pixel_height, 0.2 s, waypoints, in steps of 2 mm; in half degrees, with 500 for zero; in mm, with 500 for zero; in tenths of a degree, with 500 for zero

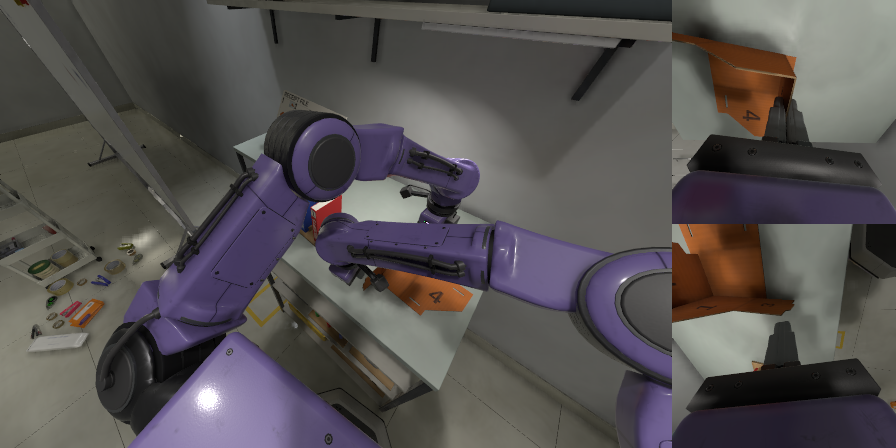R 57 508 302, 24 94 23, -57 33 -75, 0. L 253 481 391, 5 100 3, 72 -6 69, 6. Base. Camera 1395, 0 73 68, 100 0 0

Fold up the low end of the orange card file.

R370287426503501510500 L426239455500499499495 B500500500
